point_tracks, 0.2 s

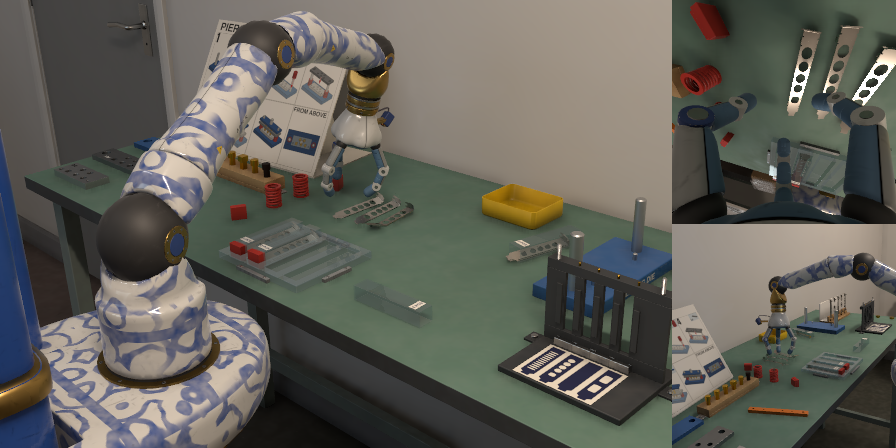R 18 -74 1698, -18 87 46, 34 50 -80, 71, tips 0 -43 146, 37 22 146, -38 21 145. Base. Camera 663, -4 -92 -40
0: (357.2, 123.8, 1.643)
1: (336.2, 172.0, 1.734)
2: (353.3, 194.6, 1.662)
3: (0.000, -0.043, 0.146)
4: (0.037, 0.022, 0.146)
5: (-0.038, 0.021, 0.145)
base: (0.000, 0.000, 0.000)

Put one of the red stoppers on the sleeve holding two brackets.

0: (340.5, 119.5, 1.671)
1: (321.9, 166.1, 1.766)
2: (331.8, 188.7, 1.691)
4: (0.038, 0.022, 0.146)
5: (-0.038, 0.022, 0.145)
